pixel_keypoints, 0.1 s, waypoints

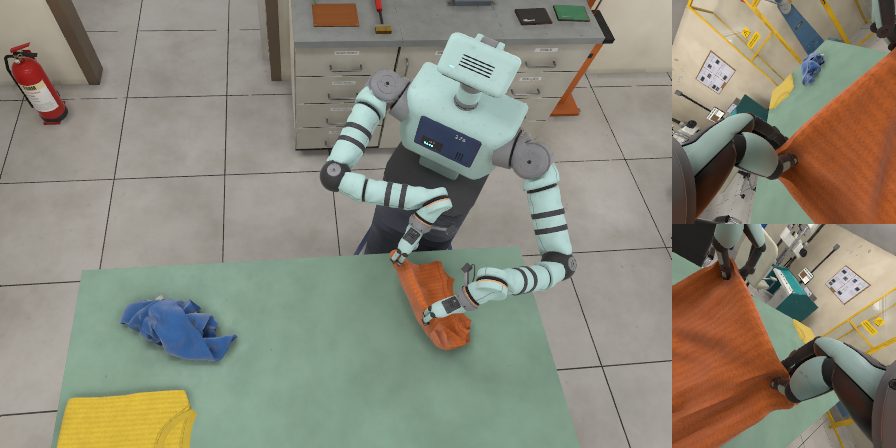R 188 104 1411, -16 59 79, -65 54 -54, 2, tips 14 35 103, 17 51 106, 2 49 104. L 256 255 1320, -22 55 81, 89 -22 39, 2, tips 14 -35 103, 18 -48 106, 5 -50 106. Base. Camera 2289, 6 -49 -87

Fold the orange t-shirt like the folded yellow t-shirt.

R576514491564549488561553491t504531481i499473486m502489494 L615607491596635489593638491t504468480i498525487m499515492 B500500500
